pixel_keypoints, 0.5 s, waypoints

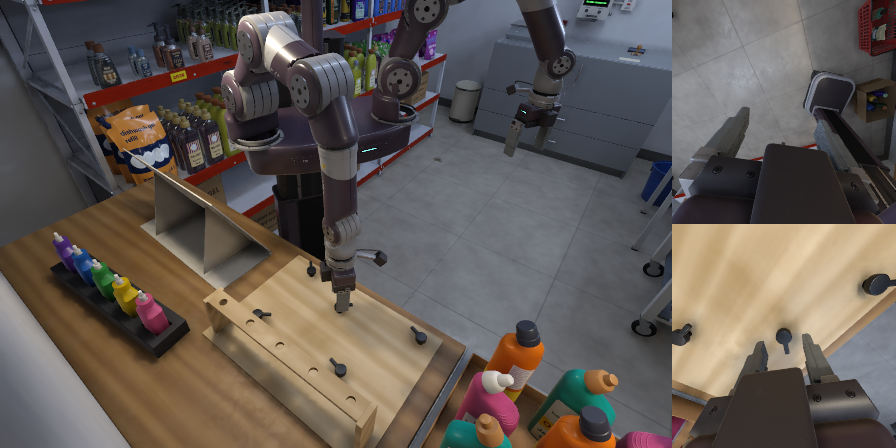R 10 176 885, -1 77 64, -18 -63 75, 51. L 513 -208 994, -1 77 64, -93 22 -29, 94. Base. Camera 762, 1 -77 -64

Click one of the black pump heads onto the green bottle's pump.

R504564516505630518500599511 L702321500670390500702380500 B500500500
